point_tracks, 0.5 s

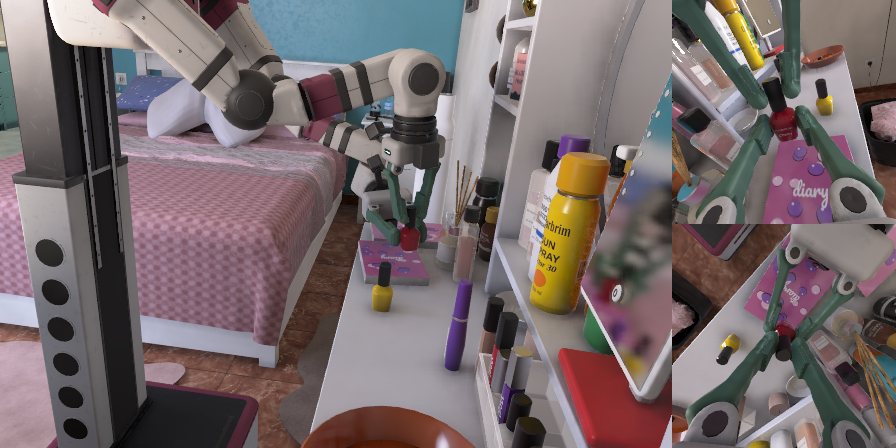R 118 -20 802, 2 90 44, 91 -20 37, 16. L 117 15 829, 23 48 -85, -97 12 -20, 28. Camera 375, 6 -94 -35
0: (412.9, 136.5, 0.749)
1: (399.5, 212.4, 0.795)
2: (418.8, 208.1, 0.809)
10: (383.4, 199.7, 0.931)
11: (392.1, 233.9, 0.825)
12: (420.0, 230.2, 0.834)

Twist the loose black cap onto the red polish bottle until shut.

0: (413.8, 137.4, 0.749)
1: (401.4, 208.9, 0.810)
2: (418.5, 213.1, 0.794)
10: (382.9, 199.6, 0.932)
11: (399.7, 232.4, 0.828)
12: (411.2, 230.9, 0.832)
